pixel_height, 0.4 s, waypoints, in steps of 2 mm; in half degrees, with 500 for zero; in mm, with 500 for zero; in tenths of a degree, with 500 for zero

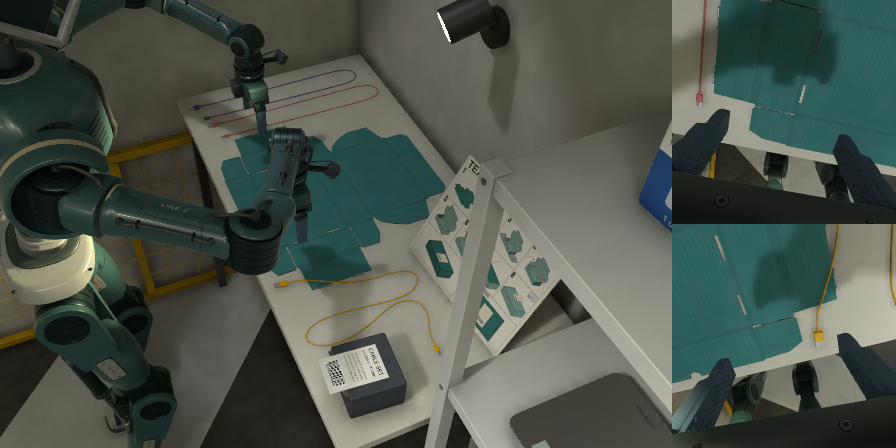R -87 1110 1037, 1 100 1, 35 0 -94, 93. L -192 1100 1364, 0 100 1, 39 1 -92, 94. Base. Camera 2072, 0 73 68, 100 0 0

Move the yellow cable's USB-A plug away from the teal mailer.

R287247455500510500467 L266115473500500500458 B500500500
